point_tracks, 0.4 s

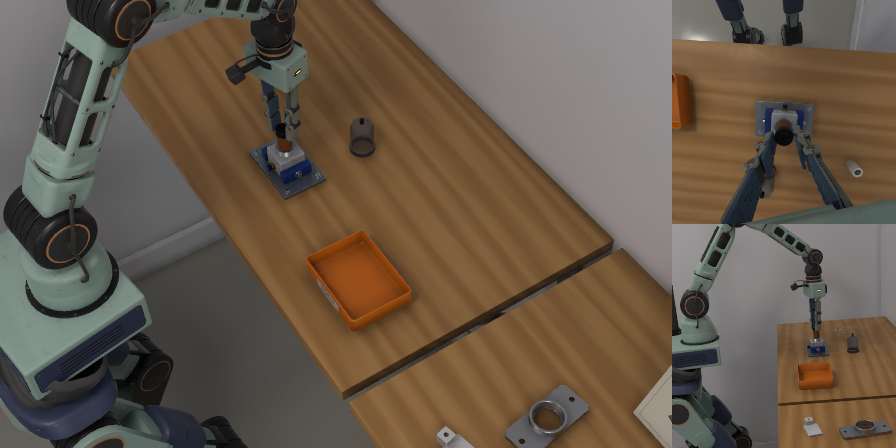R -96 -182 1930, 4 63 77, -77 -48 43, 30. Camera 1499, -3 -63 -78
0: (276.8, 73.8, 1.837)
1: (292.2, 128.8, 1.919)
2: (271.8, 116.8, 1.940)

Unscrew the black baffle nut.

0: (276.8, 73.7, 1.837)
1: (287.3, 121.8, 1.931)
2: (275.7, 123.6, 1.929)
